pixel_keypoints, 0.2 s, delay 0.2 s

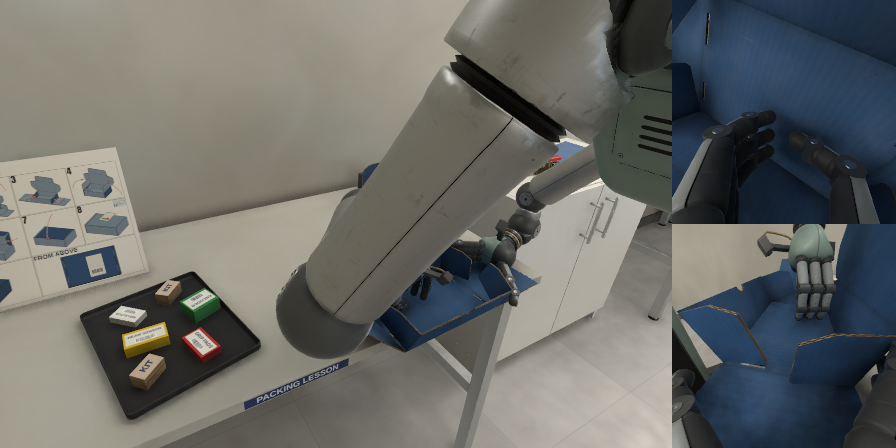R 303 126 932, -74 52 -44, -67 -48 57, 126, tips 0 -102 125, 23 106 126, 0 102 129, -23 101 129. L 157 155 876, 22 67 71, -59 67 -45, 16, tips 0 15 142, 23 -18 146, 0 -18 146, -23 -18 146. Base. Camera 577, 2 -88 -48

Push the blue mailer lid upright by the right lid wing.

R662547478650611476603553496t500500500i500496503m500501499r500501499 L565568505562637495579600512t500534507i500500501m500500501r500500501 B500500500
